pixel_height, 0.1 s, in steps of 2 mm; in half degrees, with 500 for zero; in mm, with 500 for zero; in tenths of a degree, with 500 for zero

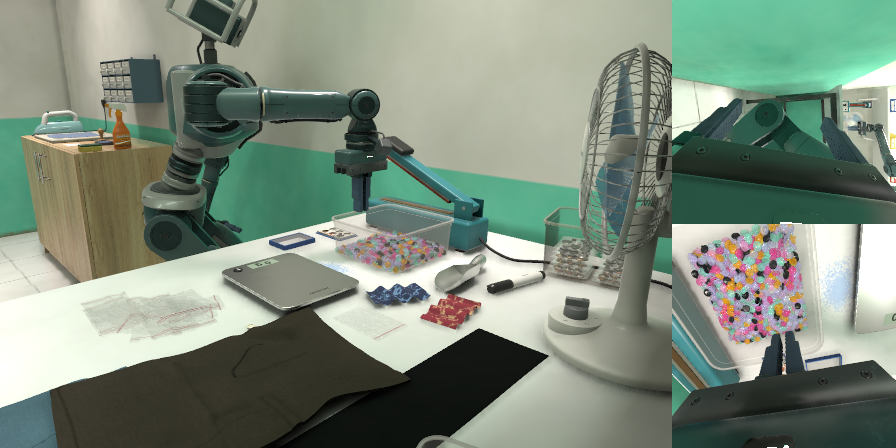R 52 247 1010, 0 100 0, -75 0 -66, 6. L -380 591 1833, 90 18 -40, 0 -91 -41, 110. Base. Camera 1103, 0 27 96, 100 1 0

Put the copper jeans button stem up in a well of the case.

R360212420500500500502 L239241256
